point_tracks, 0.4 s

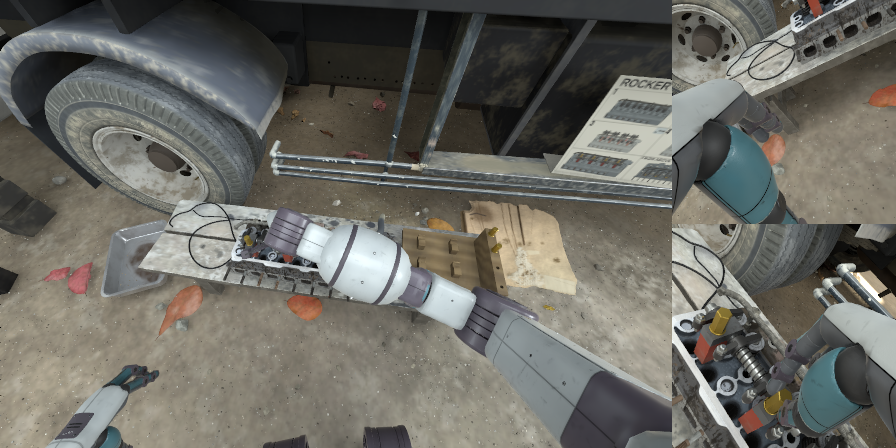R -153 57 774, 1 57 82, -33 -78 54, 0, tips 12 47 153, 35 68 154, 9 56 87. L -431 411 562, 0 57 82, 10 82 -57, 119, tips 21 13 152, 30 -130 154, 6 -130 154. Base. Head -6 55. Camera 1189, 0 -57 -82
0: (276.3, 218.9, 0.675)
1: (284.8, 244.7, 0.768)
2: (283.3, 239.3, 0.779)
3: (0.012, 0.047, 0.153)
4: (0.035, 0.068, 0.154)
5: (0.009, 0.056, 0.087)
10: (95.4, 413.8, 0.463)
11: (126.0, 453.9, 0.522)
12: (147.5, 374.9, 0.601)
13: (0.021, 0.013, 0.152)
14: (0.030, -0.130, 0.154)
15: (0.006, -0.130, 0.154)
base: (0.000, 0.000, 0.000)
head: (-0.100, 0.965)

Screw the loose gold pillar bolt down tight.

0: (276.4, 219.0, 0.675)
1: (284.8, 244.9, 0.769)
2: (283.4, 239.5, 0.780)
3: (0.023, 0.053, 0.151)
4: (0.028, 0.063, 0.151)
5: (0.009, 0.056, 0.086)
base: (0.000, 0.000, -0.001)
